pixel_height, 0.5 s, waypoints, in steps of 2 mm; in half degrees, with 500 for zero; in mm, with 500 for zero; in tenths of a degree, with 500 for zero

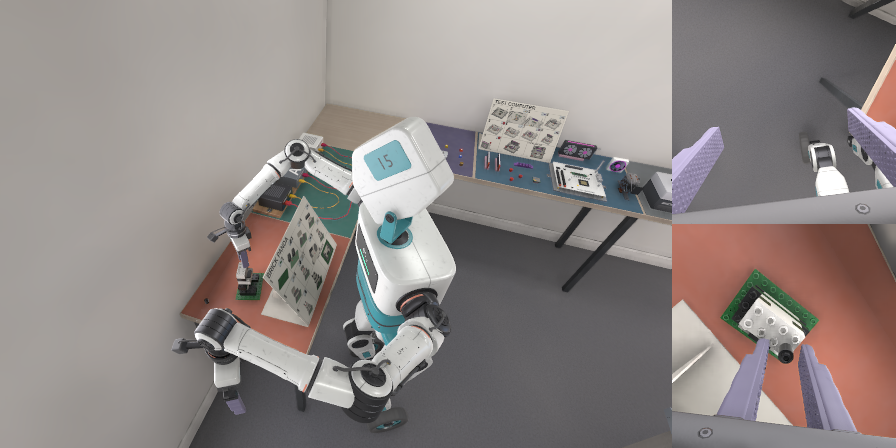R -314 1082 819, 0 100 0, -51 -1 86, 31. L -202 881 309, 0 100 0, -21 0 98, 128. Base. Camera 2029, 3 73 69, 100 -4 0

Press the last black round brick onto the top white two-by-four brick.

R238254499500500500500 L238378574500500500500 B500500500
